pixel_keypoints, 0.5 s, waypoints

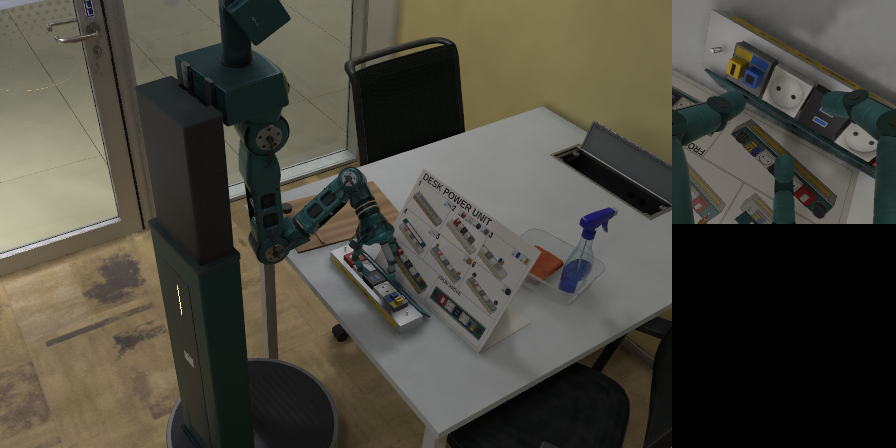R 122 115 1823, 22 88 43, -42 -31 85, 70, tips 0 -44 153, 37 22 153, -37 22 153. Base. Camera 1323, 2 -78 -62

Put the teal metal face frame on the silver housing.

R546518463571592470566522486t500466500i530517500m470517500 B500500500
